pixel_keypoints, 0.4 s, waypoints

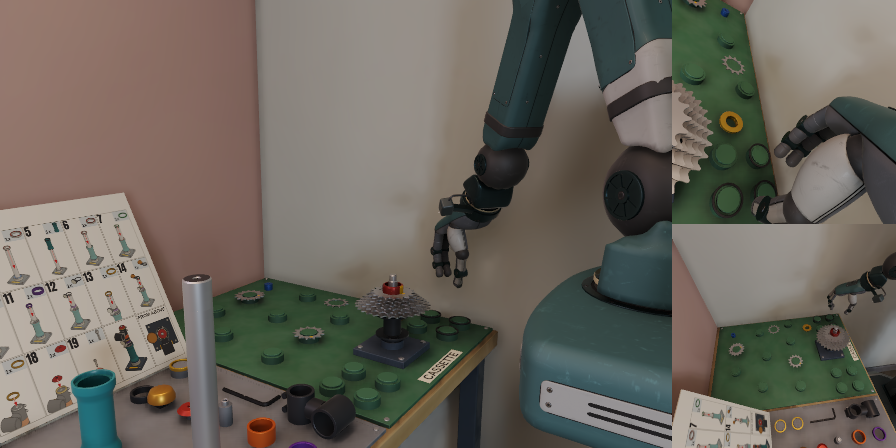R 201 89 971, -1 98 22, -27 -21 94, 43, tips 15 18 124, 21 76 125, 4 77 125. Base. Camera 405, -1 -98 -20

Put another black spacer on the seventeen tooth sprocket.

R613526511619634509601614513t500498500i500501500m500499500 B500500500
